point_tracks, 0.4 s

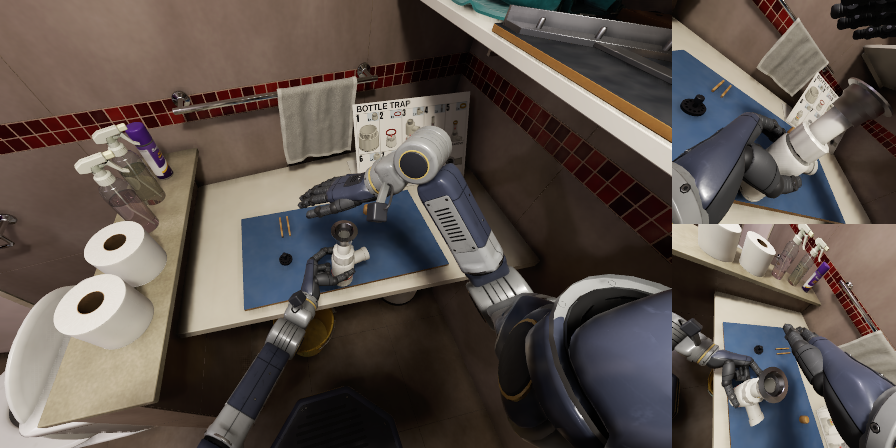R 17 -1 577, 0 62 79, -90 -35 27, 30, tips 56 104 75, 27 143 97, 4 153 102, -17 145 97, -40 123 85. L 18 97 714, 87 -29 40, 48 69 -54, 51, tips 15 -10 124, 23 -75 125, 6 -76 124, -10 -43 56, -22 -42 51. Base. Head -14 52. Camera 1519, 0 -61 -79
0: (344.8, 180.8, 0.483)
1: (353.8, 226.4, 0.571)
2: (332.7, 218.4, 0.584)
3: (0.056, 0.104, 0.075)
4: (0.027, 0.143, 0.097)
5: (0.004, 0.153, 0.102)
6: (-0.017, 0.145, 0.097)
7: (-0.040, 0.123, 0.085)
10: (300.2, 276.6, 0.665)
11: (348.7, 270.3, 0.694)
12: (335.5, 249.8, 0.733)
13: (0.015, -0.010, 0.124)
14: (0.023, -0.075, 0.125)
15: (0.006, -0.076, 0.124)
16: (-0.010, -0.043, 0.056)
17: (-0.022, -0.042, 0.051)
base: (0.000, 0.000, 0.000)
head: (-0.246, 0.908)

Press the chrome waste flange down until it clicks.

0: (344.7, 180.9, 0.483)
1: (364.4, 230.6, 0.565)
2: (322.5, 214.5, 0.591)
3: (0.047, 0.010, 0.125)
4: (0.024, 0.112, 0.122)
5: (0.007, 0.111, 0.125)
6: (-0.010, 0.041, 0.087)
7: (-0.025, 0.046, 0.089)
10: (300.2, 276.5, 0.666)
11: (347.3, 268.0, 0.699)
12: (336.8, 251.8, 0.729)
13: (0.018, -0.048, 0.115)
14: (0.022, -0.056, 0.121)
15: (0.006, -0.058, 0.118)
16: (-0.010, -0.043, 0.055)
head: (-0.243, 0.908)
